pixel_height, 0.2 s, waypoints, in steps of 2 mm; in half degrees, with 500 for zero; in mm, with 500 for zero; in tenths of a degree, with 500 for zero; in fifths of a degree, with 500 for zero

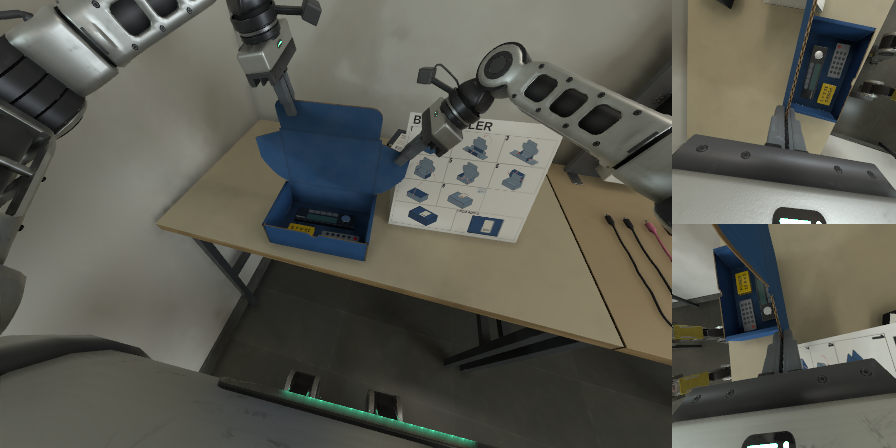R 144 298 420, -55 83 12, 22 1 98, 2. L -90 208 464, 21 97 14, -22 18 -96, 2. Base. Head 12 52. Camera 1294, 0 78 62, 100 0 0

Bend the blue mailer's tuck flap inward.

R401157499499500499498 L289110542519500496498 B500500500 E500499
